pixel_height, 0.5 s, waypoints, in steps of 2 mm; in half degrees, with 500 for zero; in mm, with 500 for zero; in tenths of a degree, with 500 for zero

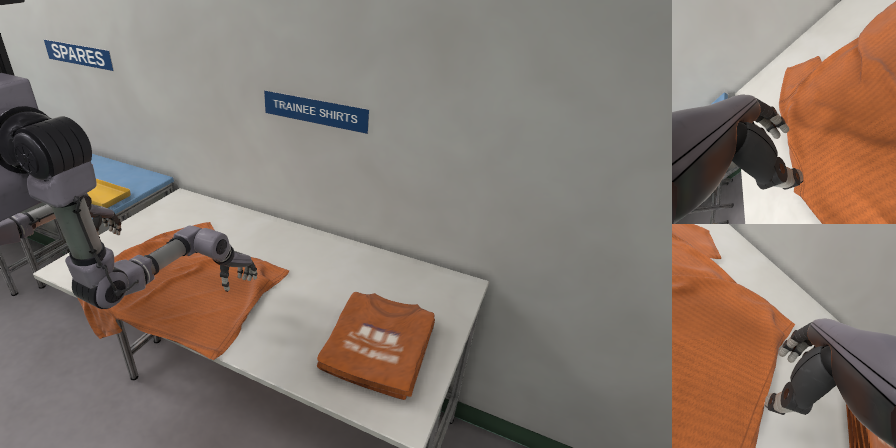R -301 962 1181, -3 100 -7, 46 8 89, 59, tips 15 10 124, 24 84 125, 5 84 125, -14 84 122, -36 85 109. L -793 957 1418, -2 100 -6, -48 -6 -88, 58, tips 15 -10 125, 24 -83 126, 5 -83 125, -14 -83 122, -36 -84 110. Base. Camera 1900, 1 53 85, 100 -2 0

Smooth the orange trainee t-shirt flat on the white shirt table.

R235277469500500500501t500499500i500500500m500500500r500500500l500500500 L110233468504497499501t500501500i500500500m500500500r500500500l500500500
